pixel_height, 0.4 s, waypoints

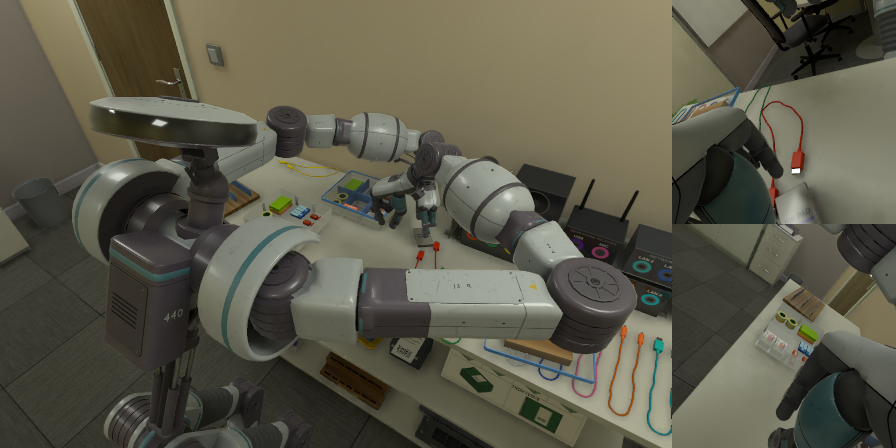R 109 739 869, 1 100 0, -82 0 57, 2, tips 21 42 153, 24 74 155, 9 54 93. L 241 874 1007, -1 100 -1, -7 1 100, 45, tips 21 -13 153, 21 -102 155, 9 -55 93. Base. Camera 943, -3 65 76, 100 5 0

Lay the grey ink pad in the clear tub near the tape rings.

R386220204500500500501t500500500m500500500 L421231032500501499499t500500500i500501500m500500500 B500500500
